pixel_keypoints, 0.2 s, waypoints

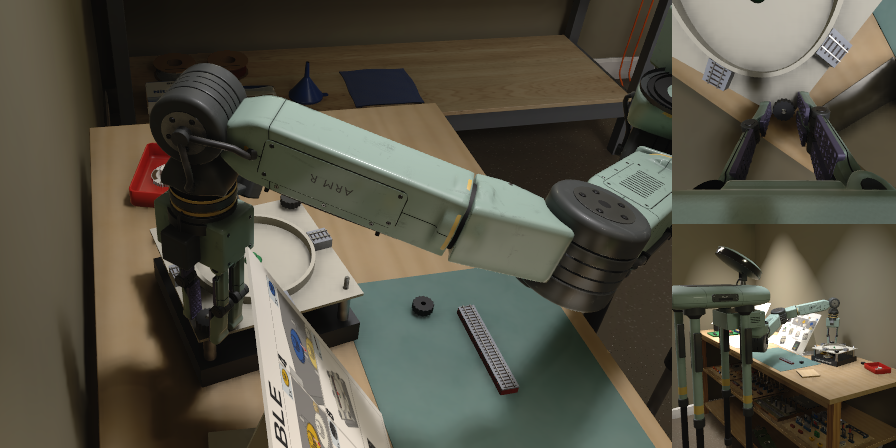R -137 93 820, -7 77 63, 85 38 -36, 33. Base. Camera 703, 7 -77 -63

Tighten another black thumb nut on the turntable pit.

R369499500349623489397632512 B500500500
